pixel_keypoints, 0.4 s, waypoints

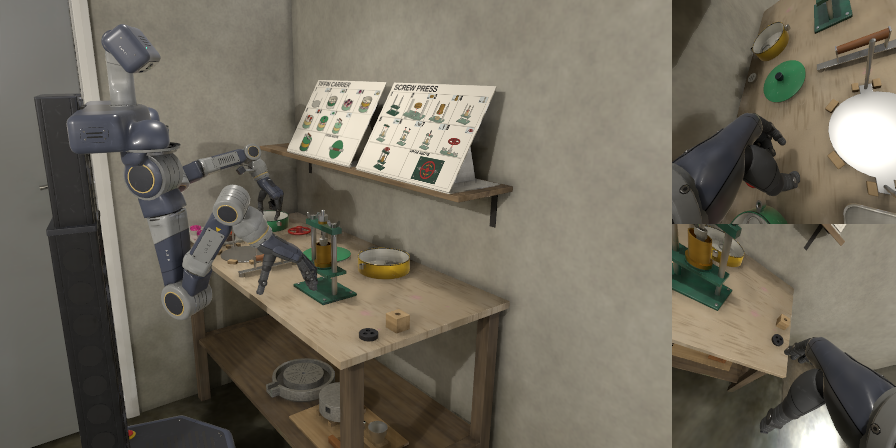R -116 143 1270, 1 96 28, 94 -10 32, 96, tips 15 -12 123, 21 106 124, 4 106 125, -13 107 122, -28 104 102. L -252 -35 2073, -14 93 34, -90 -26 34, 29, tips 15 -16 124, 15 -77 126, 6 -43 74, -10 -40 66, -22 -39 59. Base. Camera 656, -1 -96 -28

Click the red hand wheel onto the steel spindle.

R447518500424597500473586500 L446440525437484516450485525t500500500i500500500m500500500r500500499l500500500
